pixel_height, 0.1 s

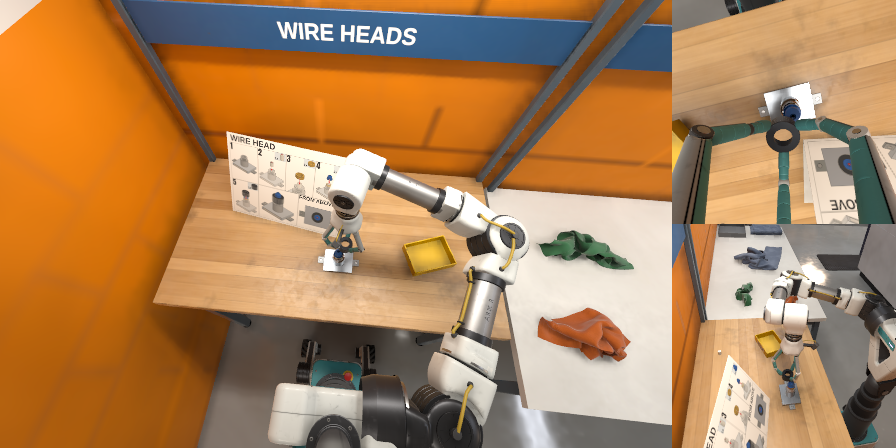R 25 777 339, 0 100 -1, -65 0 76, 39, tips 0 -26 198, 22 11 199, -24 14 199. Base. Head 5 62. Camera 905, 0 89 47, 100 0 0

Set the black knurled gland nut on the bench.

R353238124500558499485t500520494i476488491m526481490 B500500500
